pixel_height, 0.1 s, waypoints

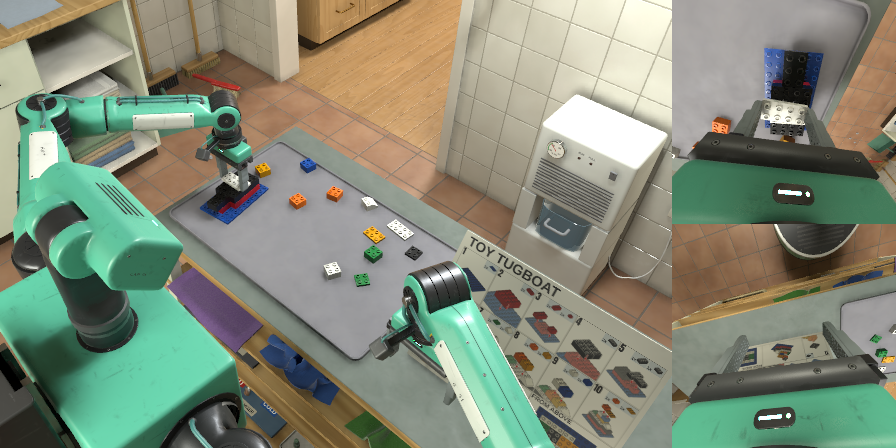R 144 903 540, 0 100 0, -69 0 72, 110. L -245 1074 1187, 0 100 0, -76 0 65, 63. Base. Camera 1158, 1 72 69, 100 -1 0

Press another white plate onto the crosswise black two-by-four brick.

R420371255500500500500 L226182074500489500487 B501500500
